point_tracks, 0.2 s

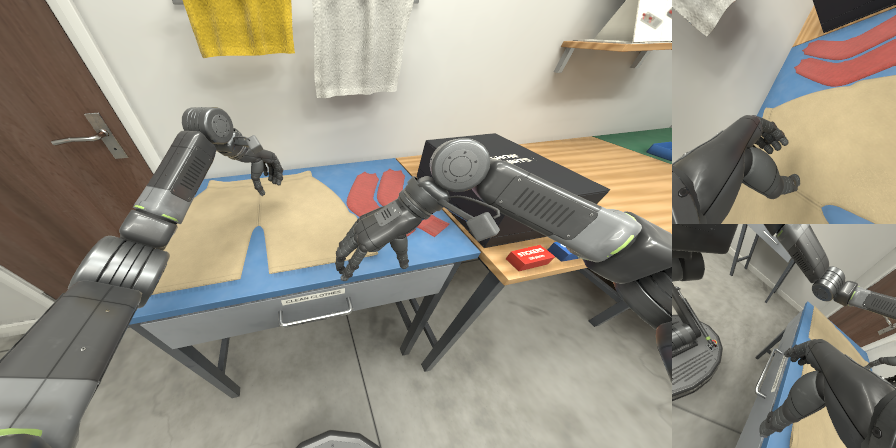R 73 84 423, 1 74 67, -98 13 -12, 96, tips 15 -12 123, 21 106 124, 4 106 125, -13 107 122, -28 104 102. L -191 -110 646, 1 75 67, -50 58 -64, 47, tips 15 -16 125, 21 -78 125, 4 -78 125, -12 -79 121, -27 -80 109. Base. Head 5 33. Camera 622, -1 -74 -67
0: (381.6, 219.4, 0.343)
1: (402.6, 262.7, 0.431)
2: (343.5, 272.1, 0.416)
3: (0.015, -0.012, 0.123)
4: (0.021, 0.106, 0.124)
5: (0.004, 0.106, 0.125)
6: (-0.013, 0.107, 0.122)
7: (-0.028, 0.104, 0.102)
10: (258.7, 144.0, 0.566)
11: (260.4, 190.5, 0.624)
12: (276.4, 179.5, 0.667)
13: (0.015, -0.016, 0.125)
14: (0.021, -0.078, 0.125)
15: (0.004, -0.078, 0.125)
16: (-0.012, -0.079, 0.121)
17: (-0.027, -0.080, 0.109)
base: (0.000, 0.000, 0.000)
head: (0.087, 0.577)

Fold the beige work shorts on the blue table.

0: (381.8, 219.4, 0.344)
1: (402.7, 262.7, 0.431)
2: (343.6, 272.0, 0.416)
10: (259.0, 144.0, 0.566)
11: (260.5, 190.5, 0.625)
12: (276.5, 179.5, 0.668)
13: (0.015, -0.016, 0.124)
14: (0.021, -0.077, 0.125)
base: (0.049, 0.037, -0.064)
head: (0.085, 0.575)
